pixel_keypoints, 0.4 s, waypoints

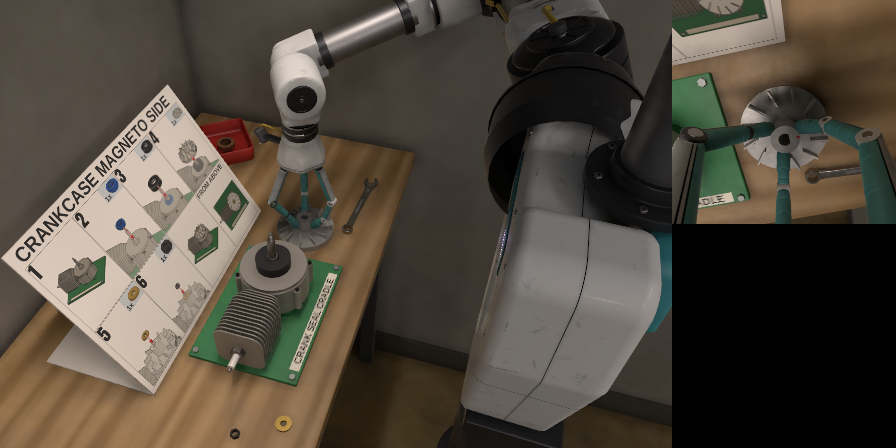R -59 -9 1109, 0 70 72, 86 -37 36, 26, tips 0 -18 199, 18 10 199, -17 9 199. Base. Camera 815, 0 -70 -71

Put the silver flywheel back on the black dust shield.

R465391470459471474474462470t500518494i473485489m525487490 B500500500
